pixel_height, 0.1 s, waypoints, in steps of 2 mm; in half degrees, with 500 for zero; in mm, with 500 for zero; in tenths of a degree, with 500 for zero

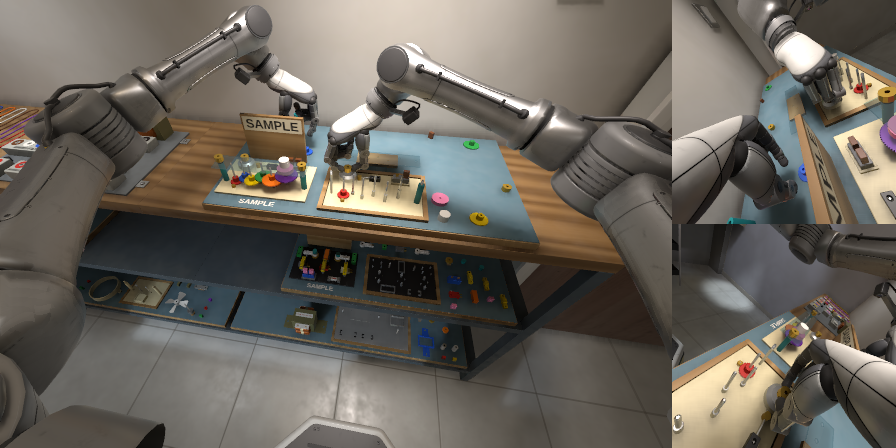R 27 386 524, 2 100 0, -100 2 -2, 4, tips 17 36 122, 19 66 123, 7 47 74, -11 44 67. L -88 363 657, 0 100 0, -100 0 -10, 12, tips 15 -31 134, 16 -71 135, 7 -47 80, -11 -43 71. Base. Camera 1296, 0 74 68, 100 0 0

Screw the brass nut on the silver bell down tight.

R346170455501554501496t501508497i501493497m500500498r500500498 L301131466500499500501t500500500i500500500m500500500r500500500 B500500500
